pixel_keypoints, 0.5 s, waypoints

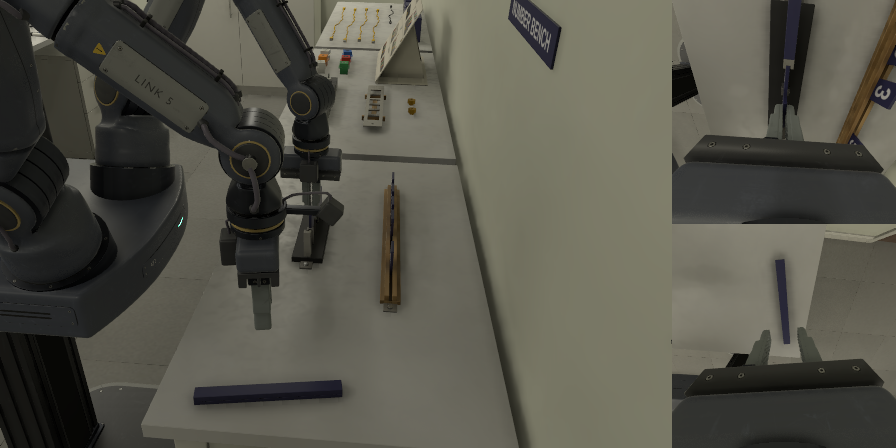R -93 108 746, -1 86 51, 9 51 -86, 38. L -48 -31 1140, -2 86 51, 100 6 -7, 4. Base. Camera 628, 2 -86 -50

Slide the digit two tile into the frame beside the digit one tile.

R422504500 L475406510485490509465488510
